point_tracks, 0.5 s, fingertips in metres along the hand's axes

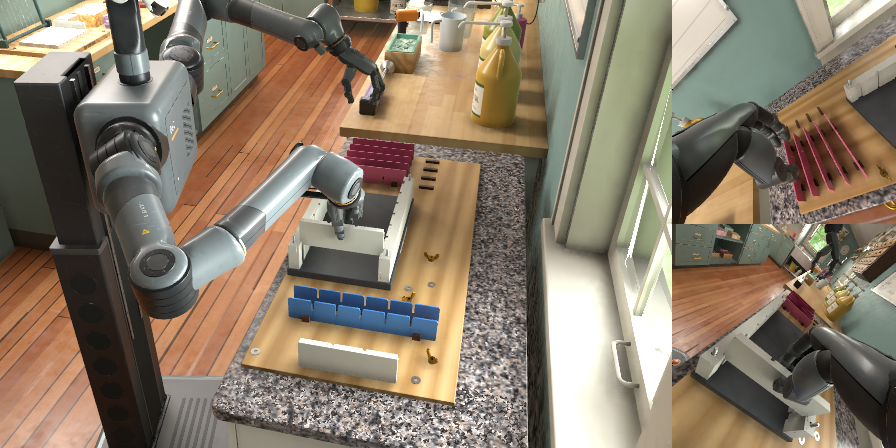R 12 11 1340, 2 80 60, 18 -60 78, 6, tips 17 34 123, 24 56 124, 6 55 124, -14 43 56. L 68 -332 1706, 0 84 55, -99 -6 10, 39, tips 17 -19 123, 26 -74 125, 6 -74 124, -15 -74 121. Base. Camera 874, 0 -84 -55
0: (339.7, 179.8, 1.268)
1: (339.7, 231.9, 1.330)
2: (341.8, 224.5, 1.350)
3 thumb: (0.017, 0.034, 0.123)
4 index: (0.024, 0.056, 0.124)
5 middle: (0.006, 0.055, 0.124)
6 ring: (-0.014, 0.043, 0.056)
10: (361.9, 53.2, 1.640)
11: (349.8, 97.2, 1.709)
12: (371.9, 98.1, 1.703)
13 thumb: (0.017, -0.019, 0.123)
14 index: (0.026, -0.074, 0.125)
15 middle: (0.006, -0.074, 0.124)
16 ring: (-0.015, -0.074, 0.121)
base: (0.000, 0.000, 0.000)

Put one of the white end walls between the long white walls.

0: (339.3, 193.1, 1.285)
1: (339.5, 243.1, 1.349)
2: (341.2, 237.2, 1.365)
3 thumb: (0.021, 0.066, 0.108)
4 index: (0.023, 0.039, 0.117)
5 middle: (0.006, 0.037, 0.113)
6 ring: (-0.013, 0.043, 0.056)
10: (361.8, 53.1, 1.640)
11: (349.7, 97.1, 1.709)
12: (371.8, 98.1, 1.703)
14 index: (0.026, -0.075, 0.125)
16 ring: (-0.015, -0.075, 0.121)
